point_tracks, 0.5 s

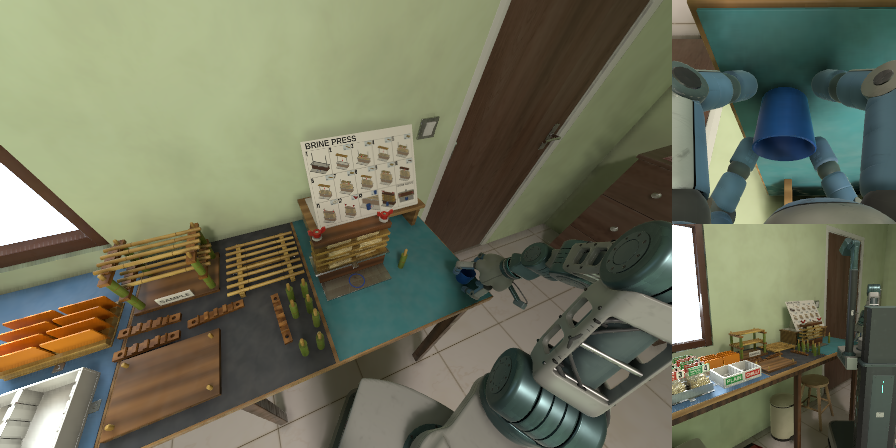R 456 183 768, -15 36 92, -89 -46 4, 65, tips 0 -41 158, 42 0 157, 0 42 158, -43 0 157. Base. Head 25 45. Camera 706, 0 -71 -71
0: (496.4, 270.4, 0.657)
1: (479.3, 282.1, 0.766)
2: (456.8, 270.4, 0.770)
3: (0.000, -0.041, 0.158)
4: (0.042, 0.000, 0.157)
5: (0.000, 0.042, 0.158)
6: (-0.043, 0.000, 0.157)
base: (0.000, 0.000, 0.000)
head: (0.437, 0.784)

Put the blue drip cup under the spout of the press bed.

0: (496.4, 270.4, 0.657)
1: (477.8, 281.3, 0.766)
2: (458.3, 271.2, 0.769)
3: (0.000, -0.032, 0.158)
4: (0.035, 0.000, 0.157)
5: (0.000, 0.041, 0.158)
6: (-0.041, 0.000, 0.157)
base: (0.000, 0.000, 0.001)
